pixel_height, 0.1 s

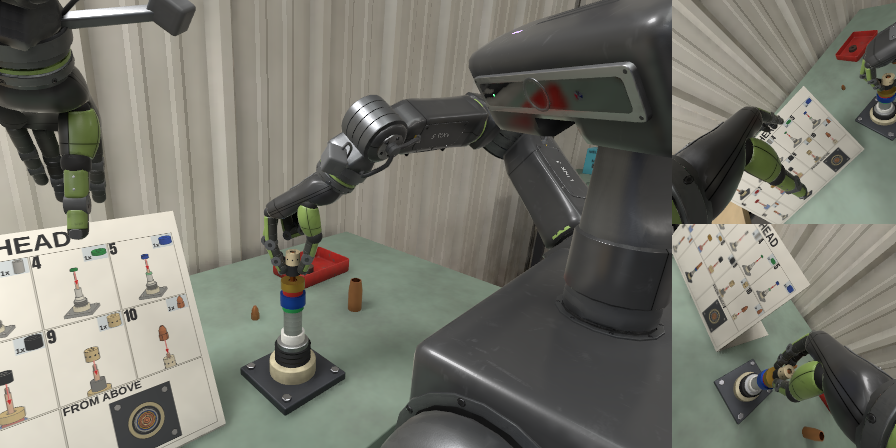R -56 232 533, 0 100 0, -95 0 31, 13, tips 14 31 125, 24 57 126, 6 61 125, -10 42 56, -22 41 51. L -239 111 375, -1 100 1, 42 2 -91, 96, tips 15 12 123, 21 -106 124, 4 -106 125, -13 -107 122, -28 -104 102. Base. Camera 429, 1 30 95, 100 -3 0

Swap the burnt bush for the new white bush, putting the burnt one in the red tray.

R291266191500500500487t502511497i498493498m500496498r500500500l500500500 L085206318 B500500500
